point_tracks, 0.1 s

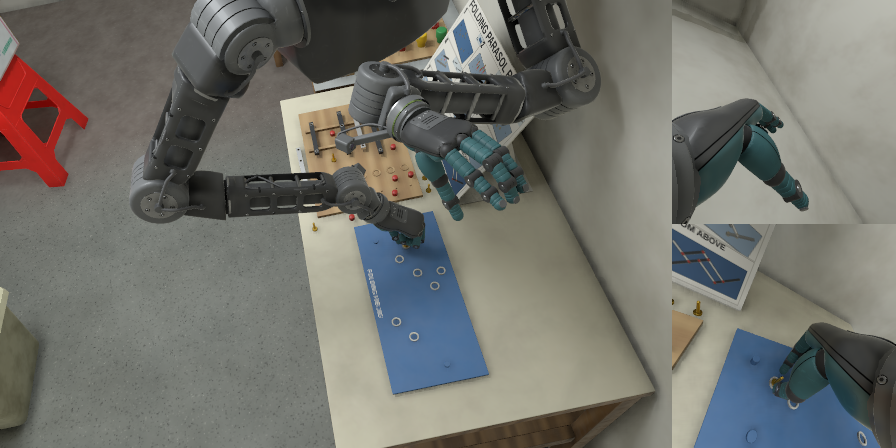R 158 35 1194, 13 56 82, 98 5 -19, 7, tips 15 31 125, 15 62 125, 6 44 74, -10 40 65. L 172 -22 656, 53 85 1, -22 12 97, 96, tips 15 12 123, 21 -106 124, 4 -106 125, -13 -107 122. Base. Camera 1048, -11 -56 -82
0: (404.6, 207.5, 1.096)
1: (399.8, 238.4, 1.197)
2: (411.9, 239.1, 1.192)
3: (0.015, 0.031, 0.125)
4: (0.015, 0.062, 0.125)
5: (0.006, 0.044, 0.074)
6: (-0.010, 0.040, 0.065)
10: (424.0, 121.3, 0.654)
11: (455.4, 211.3, 0.712)
12: (500.4, 196.8, 0.600)
13: (0.015, 0.012, 0.123)
14: (0.021, -0.106, 0.124)
15: (0.004, -0.106, 0.125)
16: (-0.013, -0.107, 0.122)
base: (0.000, 0.000, 0.000)

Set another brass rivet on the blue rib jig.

0: (404.6, 206.1, 1.092)
1: (399.9, 237.2, 1.193)
2: (411.8, 237.9, 1.188)
6: (-0.010, 0.040, 0.066)
